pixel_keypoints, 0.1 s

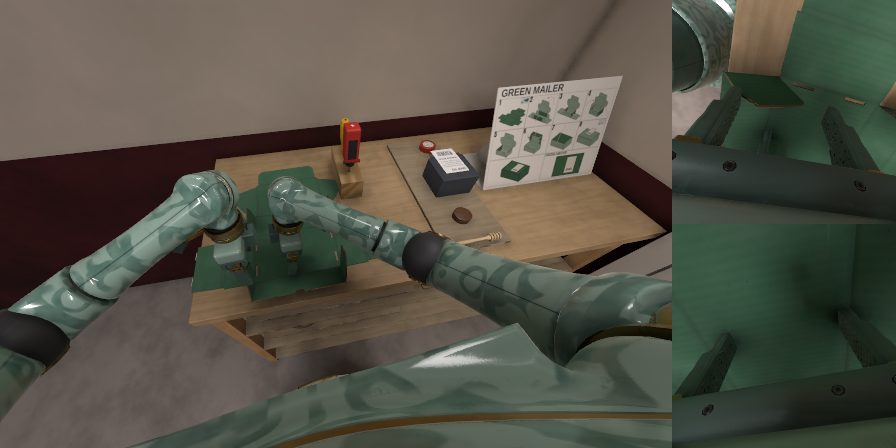R -124 77 638, -13 62 77, 25 77 -58, 100. L -204 90 541, 1 64 76, -25 -74 63, 79. Base. Head -15 53. Camera 572, 0 -60 -80

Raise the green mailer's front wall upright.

R453503508450516510457575503 L392498523409520518410571535 B500500500 E500500
